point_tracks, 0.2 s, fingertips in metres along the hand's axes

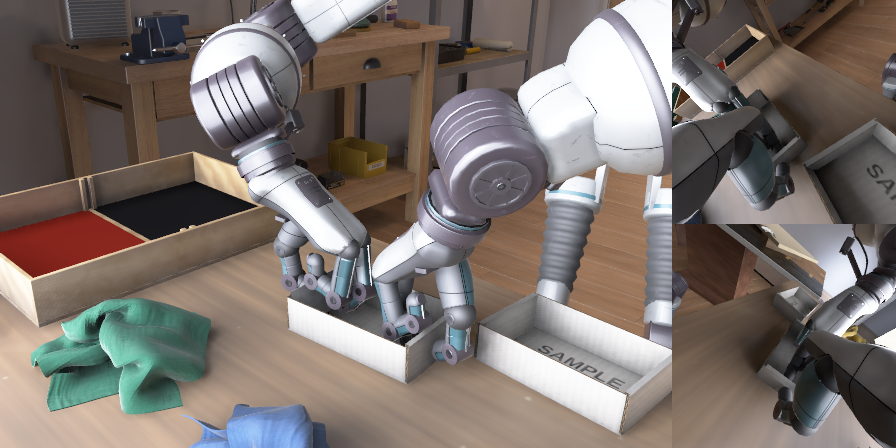R -18 96 790, -8 91 41, 82 29 -50, 2, tips 25 42 132, 27 73 133, 9 55 83. L 98 141 705, 13 97 21, 62 8 -78, 0, tips 25 -43 133, 28 -68 133, 8 -56 77. Camera 401, 0 -93 -38
0: (327.6, 211.4, 0.740)
1: (312.3, 301.8, 0.795)
2: (327.7, 308.5, 0.784)
3 thumb: (0.025, 0.042, 0.132)
4 index: (0.027, 0.073, 0.133)
5 middle: (0.009, 0.055, 0.083)
10: (416.0, 248.0, 0.680)
11: (435.6, 360.3, 0.697)
12: (421.6, 355.8, 0.713)
13 thumb: (0.025, -0.043, 0.133)
14 index: (0.028, -0.068, 0.133)
15 middle: (0.008, -0.056, 0.077)

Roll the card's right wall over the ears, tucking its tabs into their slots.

0: (326.4, 217.3, 0.743)
1: (311.1, 306.6, 0.798)
2: (324.7, 312.9, 0.789)
3 thumb: (0.025, 0.051, 0.129)
4 index: (0.028, 0.067, 0.131)
5 middle: (0.009, 0.055, 0.082)
10: (415.4, 255.8, 0.684)
11: (436.0, 367.4, 0.701)
12: (422.1, 362.9, 0.716)
13 thumb: (0.026, -0.059, 0.126)
14 index: (0.030, -0.059, 0.129)
15 middle: (0.008, -0.055, 0.079)
